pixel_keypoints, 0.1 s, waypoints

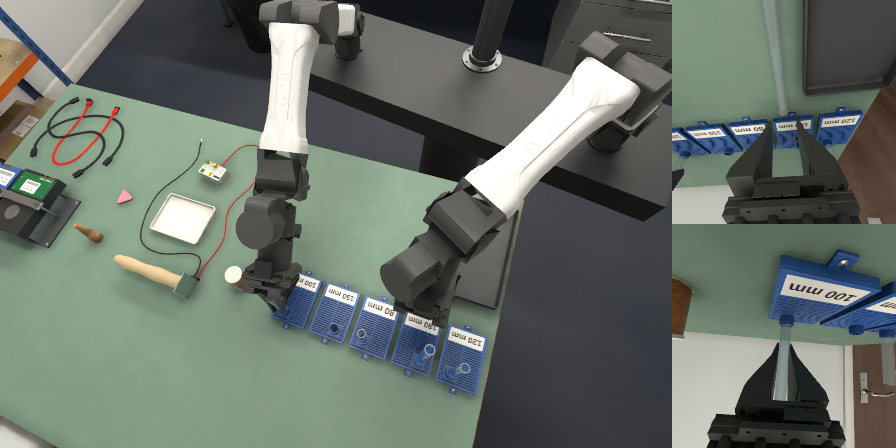R -104 151 691, -11 98 19, 97 15 -19, 13. L 160 123 682, -3 68 73, 92 30 -24, 33. Camera 731, -10 -42 -90

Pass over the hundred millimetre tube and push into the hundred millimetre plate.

R448528505436620504450624506 L604538500601608500573593500
